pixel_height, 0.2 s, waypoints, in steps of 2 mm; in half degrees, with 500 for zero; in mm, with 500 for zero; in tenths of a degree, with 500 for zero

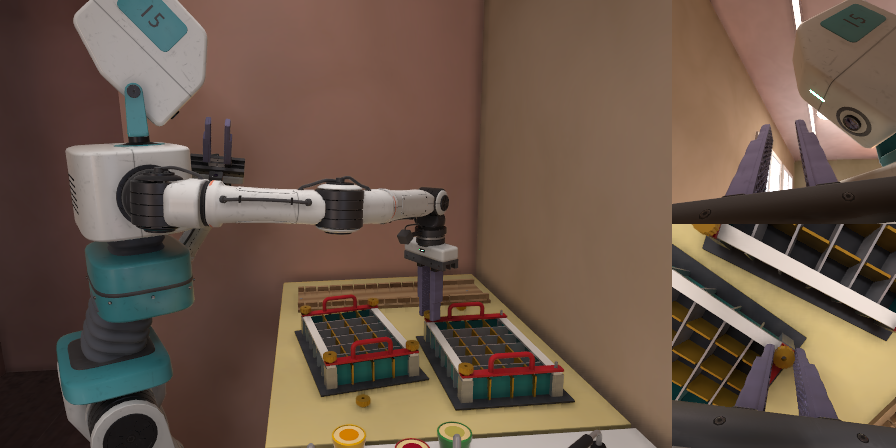R 203 451 1105, 0 100 0, -52 0 85, 25. L -261 17 1146, 21 -74 -63, -98 -14 -16, 30. Base. Camera 1347, -1 21 98, 100 3 0

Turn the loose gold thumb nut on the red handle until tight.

R429311448500522500492 B500500500
